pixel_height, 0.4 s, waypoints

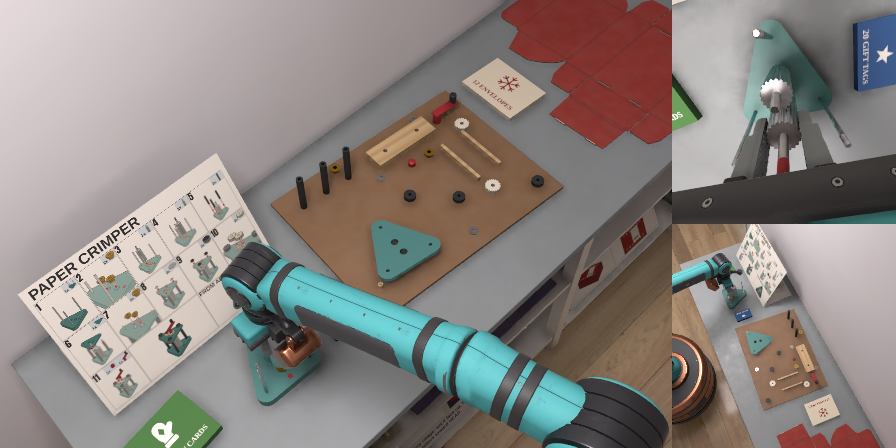R -196 1282 645, 0 100 0, 75 0 66, 29. Camera 1403, -6 82 57, 100 7 0

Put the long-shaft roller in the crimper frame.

R274344111500500500490
